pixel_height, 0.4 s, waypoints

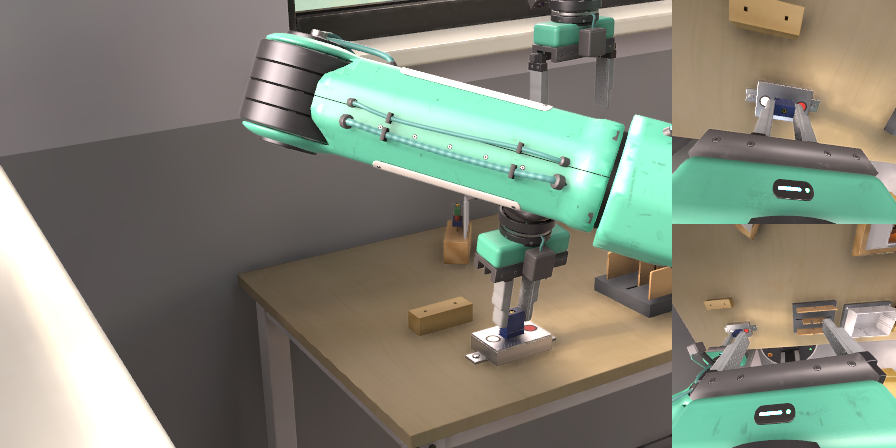R 317 321 1309, 0 100 0, 85 0 53, 110. L 204 544 1118, -8 98 15, 90 0 45, 28. Camera 597, -2 34 94, 100 5 0

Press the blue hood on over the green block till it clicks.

R571106277 L511321040500500500490
